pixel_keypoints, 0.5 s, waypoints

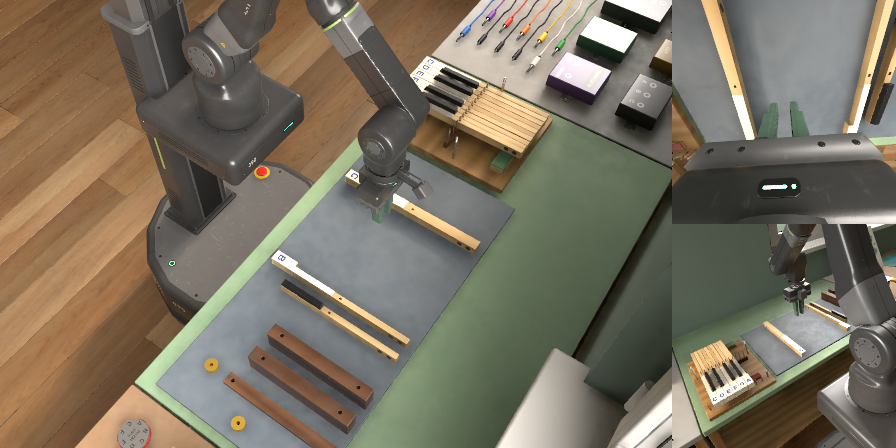R 89 -23 1395, 2 57 82, -58 68 -45, 17. Base. Camera 1258, -1 -56 -83

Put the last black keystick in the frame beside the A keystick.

R479534441487575446475597445 B500500500
